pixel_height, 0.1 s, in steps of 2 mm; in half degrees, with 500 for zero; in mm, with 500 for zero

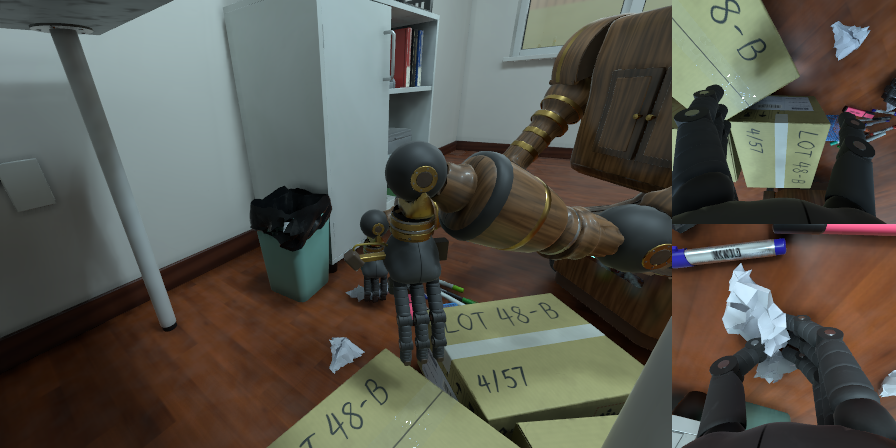R 86 566 721, 0 100 0, 1 0 -100, 11, tips 0 -20 146, 23 2 147, 0 9 147, -23 3 147. L 96 336 376, 0 100 0, -10 0 100, 126, tips 0 76 145, 23 -74 147, 0 -74 147, -23 -74 147. Camera 585, -2 41 91, 100 5 0

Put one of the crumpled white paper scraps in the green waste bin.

R373293012500500500489t500501499i500498500m500493499r500497500 L405314124
